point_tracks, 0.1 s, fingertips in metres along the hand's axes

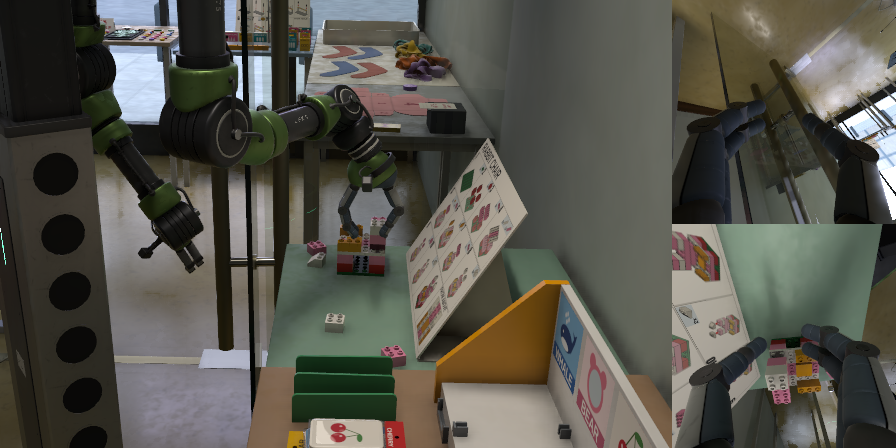R 63 10 1456, -3 93 37, -100 -5 6, 38, tips 0 -28 145, 12 27 146, -12 27 147. L -338 69 1720, 7 49 87, -66 -63 41, 41, tips 0 29 145, 12 -28 147, -12 -28 147. Base. Camera 1436, 2 -93 -37
0: (371.3, 167.3, 1.412)
1: (383.6, 229.0, 1.454)
2: (352.9, 227.3, 1.458)
3 thumb: (0.000, -0.028, 0.145)
4 index: (0.012, 0.027, 0.146)
5 middle: (-0.012, 0.027, 0.147)
10: (169.9, 227.6, 1.616)
11: (175.6, 245.1, 1.732)
12: (191.4, 262.7, 1.707)
13 thumb: (0.000, 0.029, 0.145)
14 index: (0.012, -0.028, 0.147)
15 middle: (-0.012, -0.028, 0.147)
base: (0.000, 0.000, 0.000)

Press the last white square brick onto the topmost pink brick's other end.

0: (356.8, 194.5, 1.357)
1: (370.9, 257.7, 1.400)
2: (338.3, 255.8, 1.404)
10: (170.0, 227.6, 1.616)
11: (175.6, 245.1, 1.732)
12: (191.5, 262.8, 1.707)
13 thumb: (0.000, 0.029, 0.146)
14 index: (0.012, -0.029, 0.146)
15 middle: (-0.012, -0.029, 0.146)
